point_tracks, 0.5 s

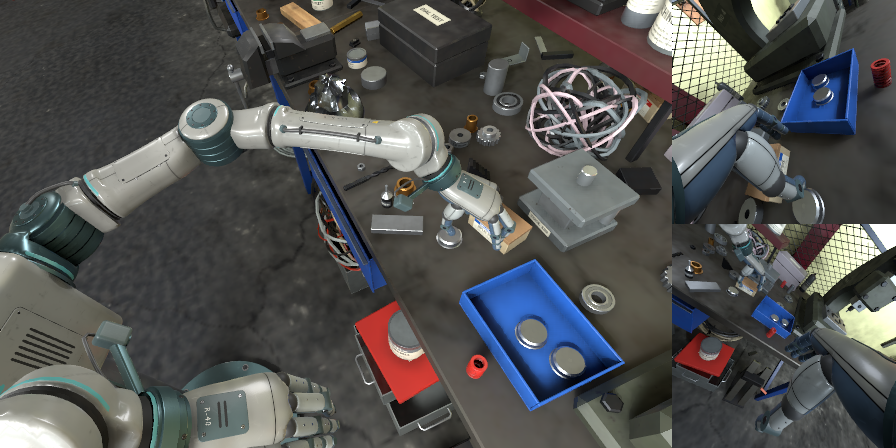R -66 209 410, 14 57 81, 96 -29 3, 93, tips 15 -10 122, 21 103 119, 4 105 123, -13 105 119, -28 101 98. L 251 20 678, 24 59 77, -88 -21 43, 67, tips 15 -7 122, 24 -88 123, 6 -88 123, -9 -31 78, -18 -33 70. Camera 683, -14 -57 -81
0: (235.8, 391.0, 0.312)
1: (225.0, 429.0, 0.408)
2: (324.1, 397.6, 0.412)
3: (0.015, -0.010, 0.122)
4: (0.021, 0.103, 0.119)
5: (0.004, 0.105, 0.123)
6: (-0.013, 0.105, 0.119)
7: (-0.028, 0.101, 0.098)
10: (477.1, 190.9, 0.585)
11: (449.4, 229.0, 0.696)
12: (498.9, 239.7, 0.659)
13: (0.015, -0.007, 0.122)
14: (0.024, -0.088, 0.123)
15: (0.006, -0.088, 0.123)
16: (-0.009, -0.031, 0.078)
17: (-0.018, -0.033, 0.070)

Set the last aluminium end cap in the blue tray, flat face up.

0: (235.8, 391.3, 0.312)
1: (224.9, 429.3, 0.408)
2: (324.1, 397.9, 0.412)
10: (461.4, 174.9, 0.626)
11: (433.0, 209.3, 0.741)
12: (476.4, 225.7, 0.704)
13: (0.015, -0.006, 0.122)
14: (0.023, -0.088, 0.123)
15: (0.006, -0.089, 0.123)
17: (-0.018, -0.033, 0.071)
